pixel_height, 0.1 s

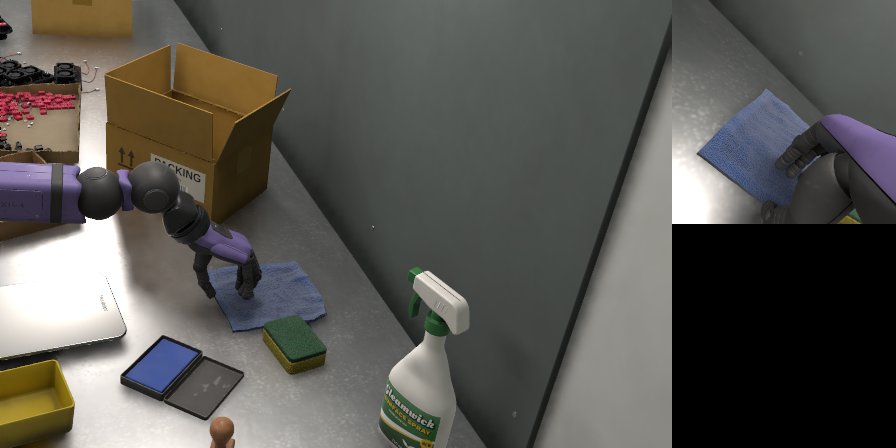R -68 877 1178, 6 100 -5, 93 -4 37, 34, tips 14 23 122, 21 72 123, 4 72 123, -12 73 120, -28 75 108. Camera 908, 7 53 85, 99 -13 0

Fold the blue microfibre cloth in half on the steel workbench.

R225289025500500500501t500500500i500500500m500500500r500500500l500500500
